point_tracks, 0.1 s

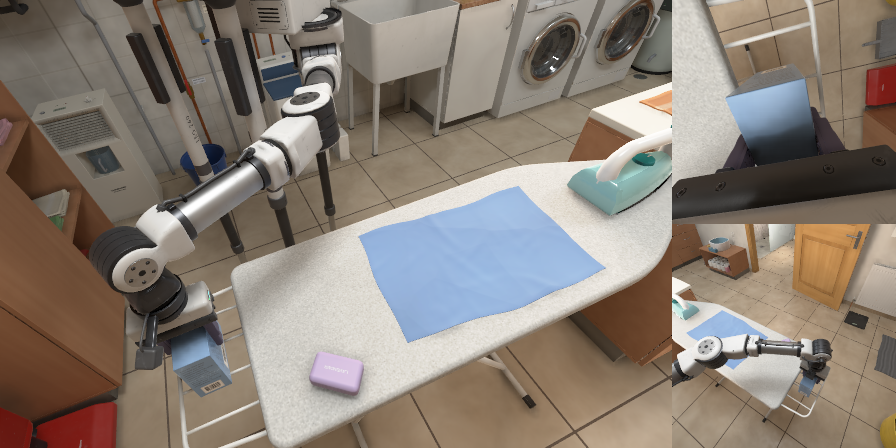R -229 200 582, 10 70 70, -92 33 -20, 55. Camera 1469, -9 -70 -71
0: (165.0, 304.3, 0.498)
1: (219.0, 334.5, 0.590)
2: (174.0, 352.6, 0.575)

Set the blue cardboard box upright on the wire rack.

0: (166.7, 305.3, 0.501)
1: (219.5, 335.4, 0.593)
2: (176.3, 352.9, 0.578)
